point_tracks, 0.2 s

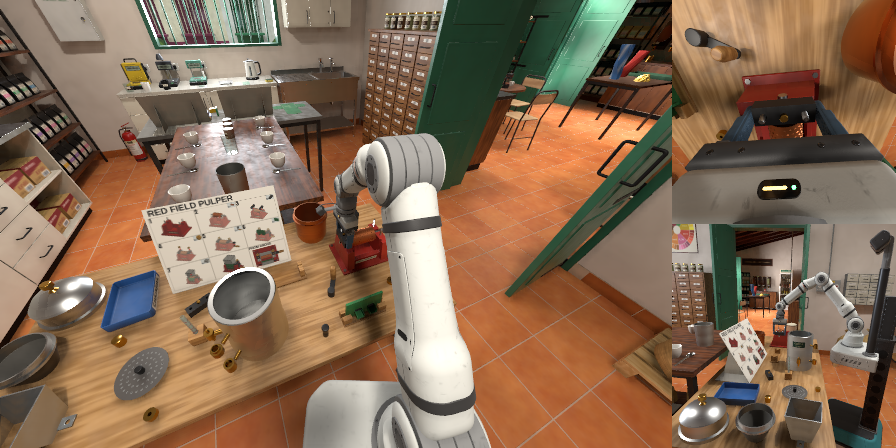R 30 48 855, -2 74 67, -37 -62 69, 82. Base. Camera 719, 0 -75 -66
0: (344.6, 210.8, 0.775)
1: (348.8, 245.4, 0.820)
2: (338.0, 227.2, 0.890)
base: (0.000, 0.000, 0.000)

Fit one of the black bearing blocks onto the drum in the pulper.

0: (344.6, 211.0, 0.775)
1: (348.2, 244.5, 0.824)
2: (338.4, 228.2, 0.887)
base: (0.000, 0.000, -0.001)
